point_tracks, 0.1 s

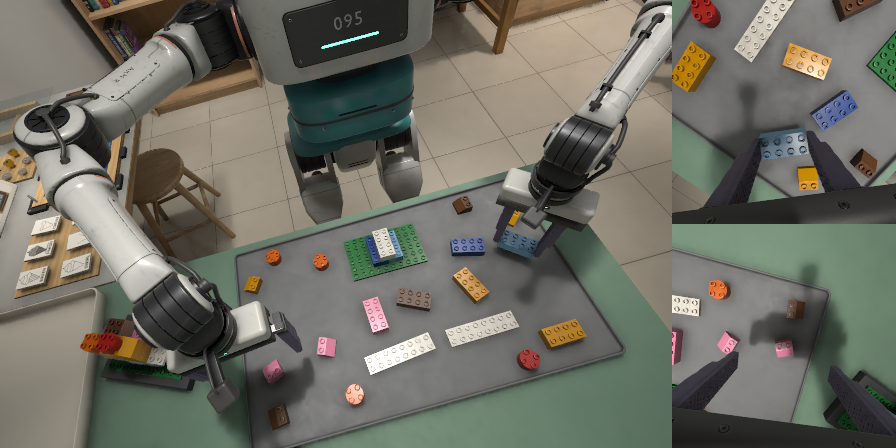R -131 225 583, 14 52 84, -93 35 -6, 128. L 350 34 673, 14 52 84, -86 -36 37, 62. Base. Camera 1470, -15 -52 -84
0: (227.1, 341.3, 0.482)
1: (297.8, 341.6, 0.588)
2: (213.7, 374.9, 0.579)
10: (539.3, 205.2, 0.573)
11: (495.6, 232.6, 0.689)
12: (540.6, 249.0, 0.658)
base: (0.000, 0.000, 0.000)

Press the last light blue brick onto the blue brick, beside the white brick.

0: (227.1, 341.5, 0.483)
1: (297.9, 341.8, 0.588)
2: (213.6, 375.1, 0.580)
10: (509.7, 200.6, 0.566)
11: (474.2, 227.6, 0.682)
12: (511.1, 246.3, 0.652)
